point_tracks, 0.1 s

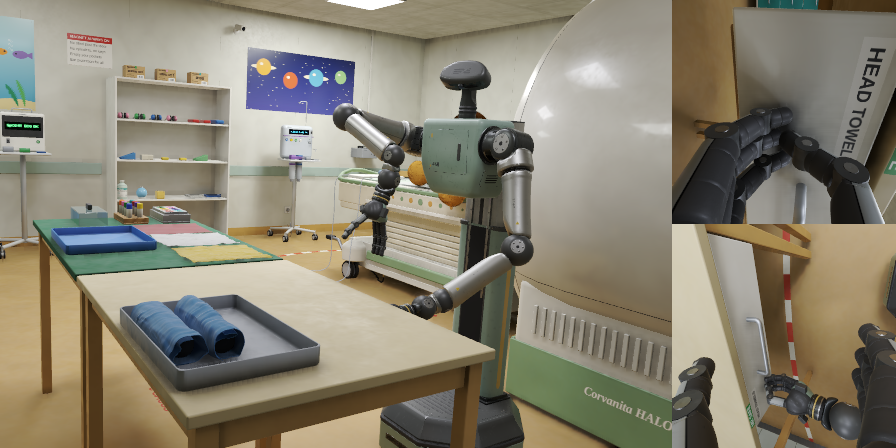R 88 63 1964, -39 92 -9, 75 37 54, 126, tips 0 -75 145, 23 74 147, 0 74 147, -23 74 147. L 72 303 1699, -84 19 -50, -9 -97 -22, 0, tips 0 4 141, 23 -2 144, 0 -9 146, -23 0 144. Base. Camera 1233, 5 -99 -15
0: (375.3, 208.9, 1.975)
1: (345.2, 234.0, 1.924)
2: (377.1, 249.5, 2.004)
3: (0.000, -0.075, 0.145)
4: (0.023, 0.074, 0.147)
5: (0.000, 0.074, 0.147)
6: (-0.023, 0.074, 0.147)
10: (393.2, 316.9, 1.759)
11: (359.8, 324.9, 1.697)
12: (360.4, 331.3, 1.701)
13: (0.000, 0.004, 0.141)
14: (0.023, -0.002, 0.144)
15: (0.000, -0.009, 0.146)
16: (-0.023, 0.000, 0.144)
base: (0.000, 0.000, 0.000)

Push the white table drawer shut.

0: (374.9, 209.0, 1.974)
1: (344.9, 234.2, 1.924)
2: (376.8, 249.6, 2.003)
3: (0.000, -0.076, 0.145)
10: (390.7, 316.7, 1.754)
11: (357.1, 324.3, 1.692)
12: (357.5, 330.8, 1.696)
13: (0.000, -0.014, 0.132)
14: (0.023, 0.005, 0.141)
15: (0.000, 0.004, 0.141)
16: (-0.023, 0.008, 0.141)
